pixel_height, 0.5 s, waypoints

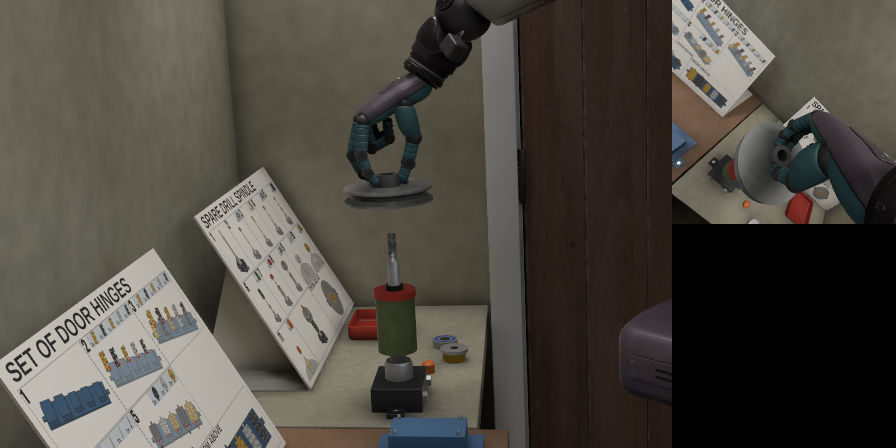R 53 241 1394, 0 100 0, -100 0 -2, 23, tips 16 27 124, 25 65 125, 7 65 125, -10 42 56, -22 41 51. Base. Camera 559, -1 21 98, 100 7 0

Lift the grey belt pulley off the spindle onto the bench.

R380196274500500500485t503526490i497486495m499487494r500500500l501499501 B500500500
